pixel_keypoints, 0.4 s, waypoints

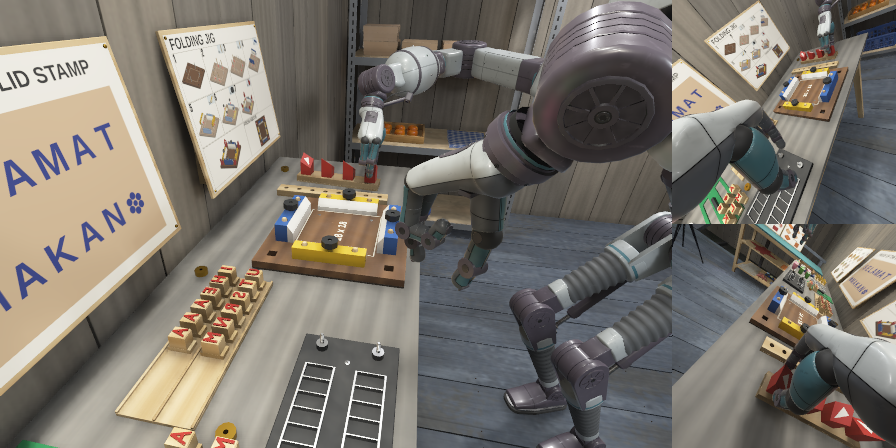R 102 -162 1129, -2 87 49, -27 47 -84, 16, tips 21 33 153, 23 84 155, 8 55 93. L 123 44 463, -2 87 50, 62 40 -67, 26, tips 22 -26 153, 22 -90 155, 9 -54 93. Camera 479, 1 -87 -50

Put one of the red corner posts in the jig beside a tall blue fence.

R537355500534414494534418506t502523494i503477494m500500494 L618413500618568497584539503t500501500i501499500m500500500
